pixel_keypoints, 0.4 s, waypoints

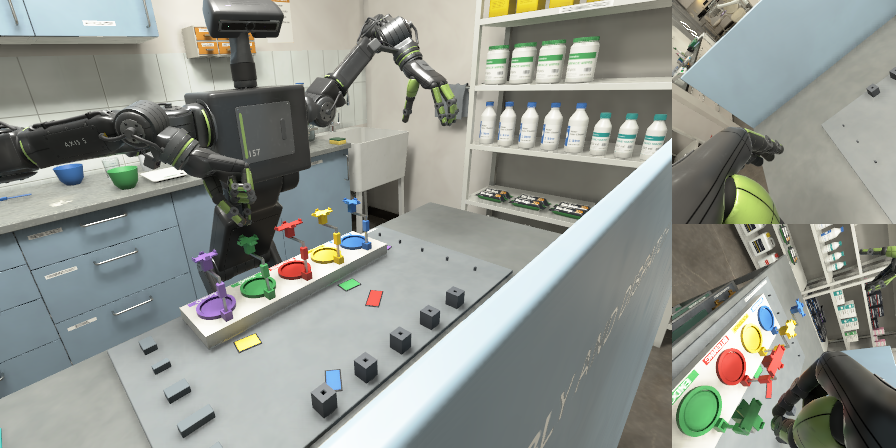R -170 -10 663, 38 92 -1, 75 -30 59, 0, tips 14 42 124, 17 53 126, 7 45 64, -10 42 57, -22 41 51. L 217 -256 890, 6 92 39, -67 -25 70, 96, tips 15 12 123, 21 -106 124, 4 -106 125, -13 -107 122, -28 -104 102. Base. Camera 423, -6 -92 -39

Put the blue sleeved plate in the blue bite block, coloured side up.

R385395474404491477415486476t501492500i501507500m500499508r500499503l501498506 L589263500
